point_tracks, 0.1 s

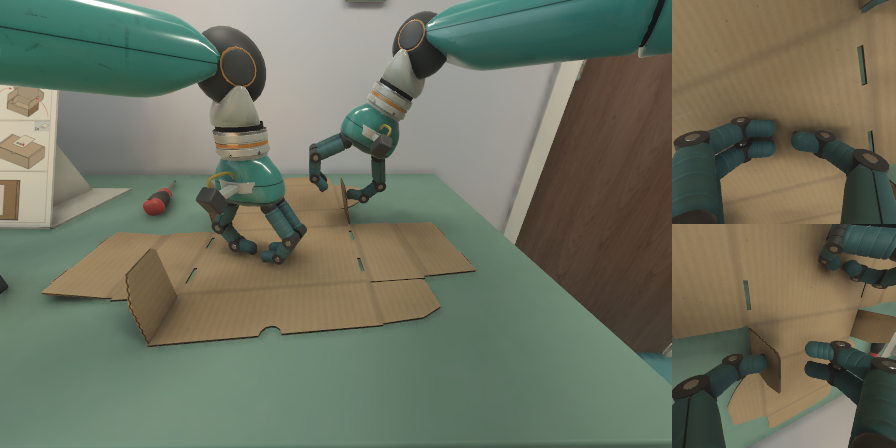R -1 -52 451, -47 75 47, -88 -33 -35, 37, tips 0 -25 128, 12 28 131, -12 28 131. L -107 48 383, 1 89 46, -96 -13 26, 14, tips 0 15 125, 12 -16 127, -12 -16 126. Base. Head -7 28. Camera 219, 0 -88 -47
0: (372.5, 127.7, 0.395)
1: (348.9, 198.5, 0.461)
2: (319.6, 186.2, 0.442)
3: (0.000, -0.025, 0.128)
4: (0.012, 0.028, 0.131)
5: (-0.012, 0.028, 0.131)
10: (247.1, 175.5, 0.328)
11: (250.2, 254.4, 0.388)
12: (271.2, 258.2, 0.379)
13: (0.000, 0.015, 0.125)
14: (0.012, -0.016, 0.127)
15: (-0.012, -0.016, 0.126)
base: (0.000, 0.000, 0.000)
head: (-0.118, 0.488)

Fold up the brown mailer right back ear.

0: (353.2, 135.2, 0.398)
1: (335.7, 205.0, 0.466)
2: (304.0, 193.4, 0.446)
3: (0.000, -0.029, 0.131)
4: (0.012, 0.028, 0.130)
10: (246.0, 185.7, 0.335)
11: (245.3, 261.5, 0.395)
12: (271.5, 266.6, 0.384)
13: (0.000, 0.020, 0.129)
14: (0.012, -0.019, 0.131)
15: (-0.012, -0.019, 0.130)
base: (0.000, 0.000, -0.001)
